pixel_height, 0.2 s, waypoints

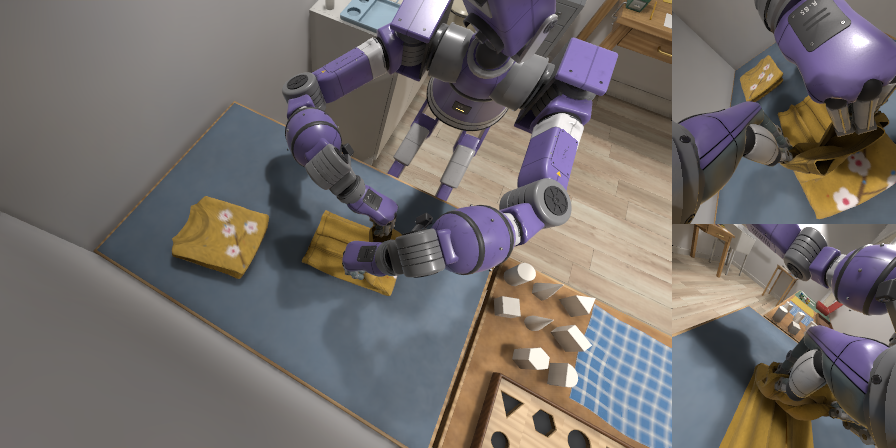R 134 678 301, 17 98 -8, 90 -18 -41, 0, tips 14 36 123, 22 48 125, 4 46 125, -12 47 122. L 88 677 193, 15 99 -5, 94 -15 -30, 0, tips 15 -42 125, 22 -53 126, 2 -48 124, -13 -47 122. Base. Camera 785, 3 92 40, 100 -3 0

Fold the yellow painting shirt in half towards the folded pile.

R393224107500500500500t507542476i495474485m502488493r500500500 L378267107501501500500t507454471i496531484m503510494 B512484487
